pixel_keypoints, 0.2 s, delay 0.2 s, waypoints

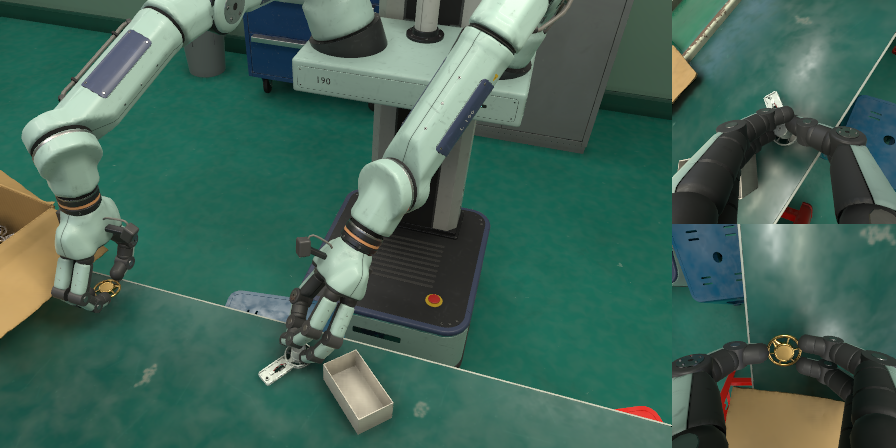R -379 108 1005, -2 77 63, -35 59 -73, 33, tips 0 -30 158, 15 26 160, -15 26 160. L -60 178 926, -51 83 20, -35 -42 84, 0, tips 0 13 175, 15 3 172, -15 -21 178. Camera 772, 0 -76 -65

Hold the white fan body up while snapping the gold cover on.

R256507497280581491265602501t500502499i500499500m500499500 L500576498458665499462677499t500476488i500510494m500527489
